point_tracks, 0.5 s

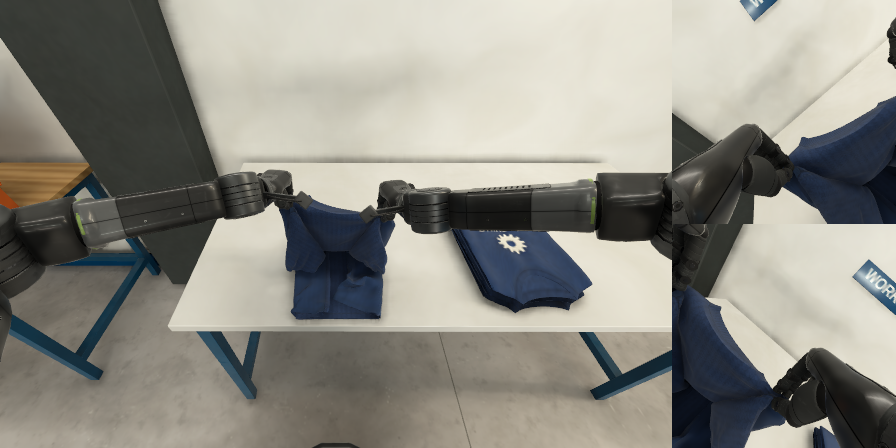R 117 -28 686, -6 45 89, -16 -89 43, 0, tips 16 33 124, 22 48 125, 5 48 126, -13 47 121, -27 49 109. L -118 -49 677, 6 46 89, -15 88 -44, 0, tips 14 -43 123, 20 -49 125, 2 -49 126, -13 -47 122, -28 -49 109. Base. Head 0 43. Camera 678, 0 -73 -69
0: (394.5, 184.2, 0.579)
1: (383.3, 215.5, 0.681)
2: (381.4, 208.3, 0.690)
3: (0.016, 0.033, 0.124)
4: (0.022, 0.048, 0.125)
5: (0.005, 0.048, 0.126)
6: (-0.013, 0.047, 0.121)
7: (-0.027, 0.049, 0.109)
10: (274.4, 172.7, 0.571)
11: (285.8, 206.5, 0.673)
12: (287.6, 199.5, 0.682)
13: (0.014, -0.043, 0.123)
14: (0.020, -0.049, 0.125)
15: (0.002, -0.049, 0.126)
16: (-0.013, -0.047, 0.122)
17: (-0.028, -0.049, 0.109)
base: (0.000, 0.000, 0.000)
head: (-0.001, 0.753)

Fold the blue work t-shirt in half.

0: (390.6, 181.1, 0.587)
1: (379.6, 212.5, 0.689)
2: (377.5, 205.7, 0.698)
3: (0.018, 0.064, 0.111)
4: (0.019, 0.032, 0.117)
5: (0.005, 0.039, 0.121)
7: (-0.027, 0.050, 0.109)
10: (278.4, 170.6, 0.579)
11: (289.5, 204.3, 0.681)
12: (291.6, 197.3, 0.690)
13: (0.019, -0.068, 0.110)
14: (0.019, -0.033, 0.118)
15: (0.005, -0.039, 0.121)
